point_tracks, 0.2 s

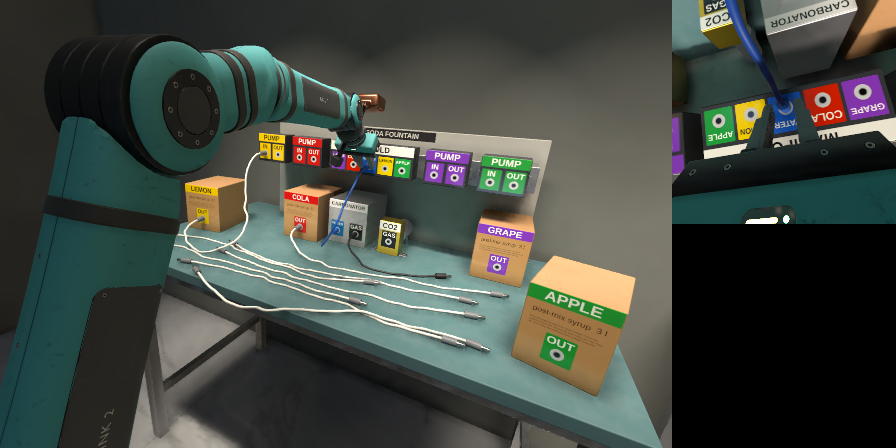R 89 -179 1001, 33 40 86, -88 -19 43, 26. Base. Camera 1198, 6 -95 -31
0: (353.6, 137.9, 0.898)
1: (372.3, 163.7, 0.991)
2: (358.0, 161.9, 1.011)
base: (0.000, 0.000, 0.000)

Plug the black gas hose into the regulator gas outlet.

0: (351.9, 134.5, 0.858)
1: (373.7, 162.1, 0.945)
2: (359.2, 160.2, 0.968)
